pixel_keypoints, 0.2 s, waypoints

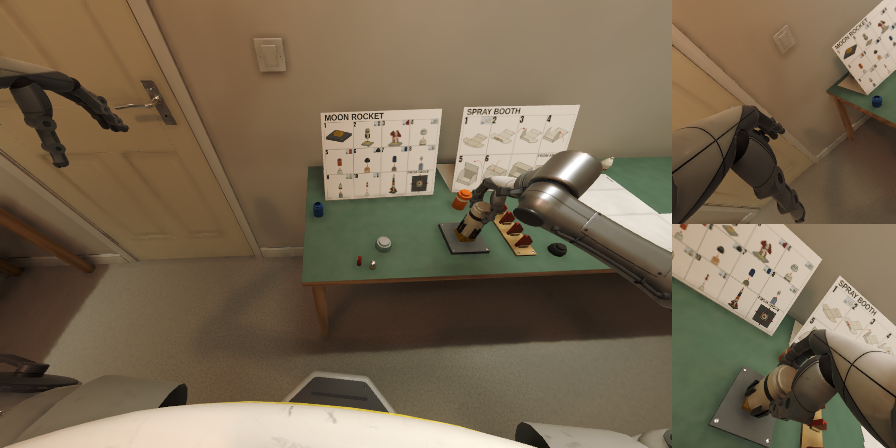R 413 -36 641, 1 65 76, 5 -76 65, 44, tips 13 20 134, 26 80 136, 6 81 135, -11 47 60. L -442 -151 406, 0 65 76, -9 75 -65, 104, tips 9 10 133, 25 -112 135, 7 -113 135, -11 -113 131. Base. Camera 592, 0 -65 -76

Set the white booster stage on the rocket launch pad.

R665431506645491514638472498t501529493i498485497m500486496r500500500 L188256500227403500282351500 B500500500
